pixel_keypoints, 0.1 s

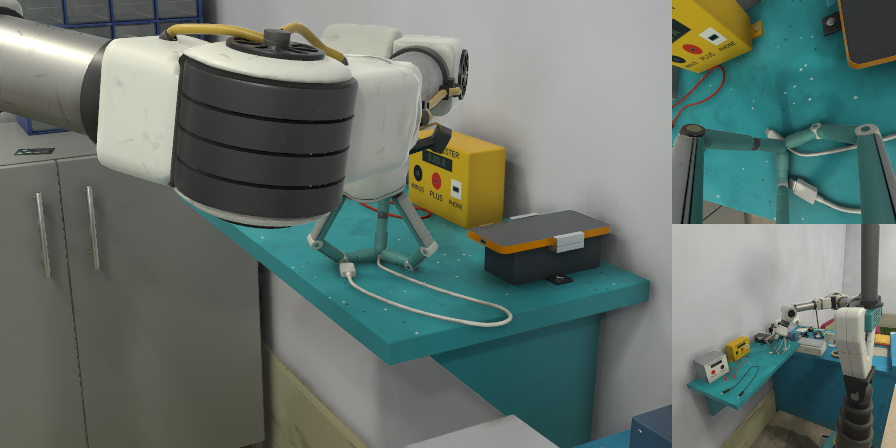R 54 53 1092, 11 70 71, -19 72 -67, 0, tips 0 -3 165, 8 2 167, -8 2 167. Camera 375, -1 -95 -31

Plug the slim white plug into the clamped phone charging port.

R536450499546551498543566501t500503498i491497495m509497495
